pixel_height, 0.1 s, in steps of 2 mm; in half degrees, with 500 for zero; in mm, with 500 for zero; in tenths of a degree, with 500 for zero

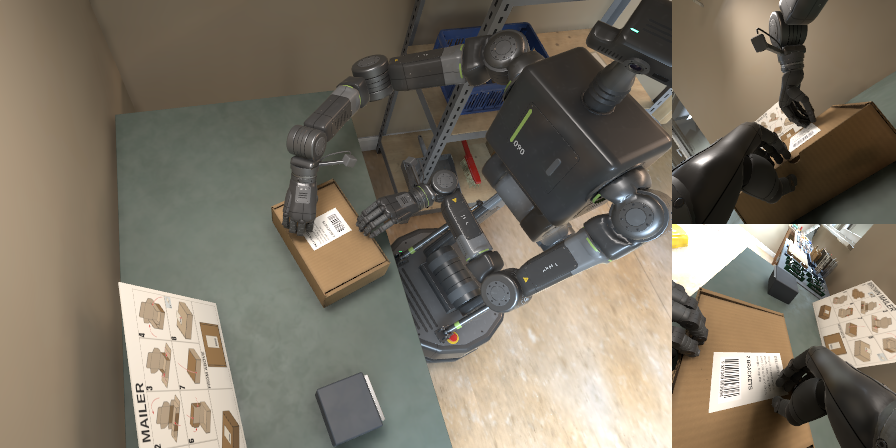R 23 1060 552, 0 100 3, -6 3 -100, 13, tips 15 32 124, 21 59 125, 4 60 125, -13 62 122, -28 64 109. L 175 1080 564, -62 71 -33, 63 70 34, 23, tips 15 -28 124, 21 -65 125, 4 -67 126, -12 -66 121, -28 -68 110. Base. Camera 1960, 8 88 46, 100 -9 0

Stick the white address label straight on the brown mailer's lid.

R304223448501500500504t500500500i500506502m500503501l500500500 L364225438501500499496t500500500i500500500m501508498r500500500l500500500 B500500500
